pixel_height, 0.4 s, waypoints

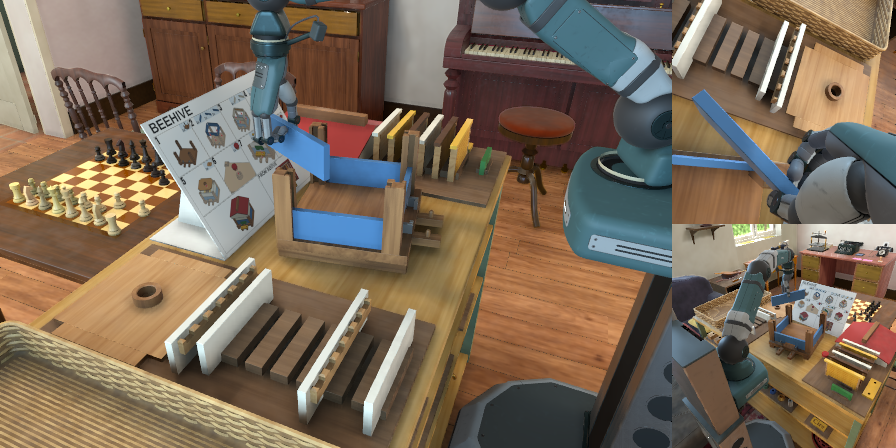R -74 345 881, 43 81 40, -61 59 -53, 2, tips 18 52 120, 23 67 96, 5 70 102. Base. Camera 611, 0 53 85, 100 0 0

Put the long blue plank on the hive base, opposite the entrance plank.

R301116268499552502498t502511494i500499500m500499500 B500500500
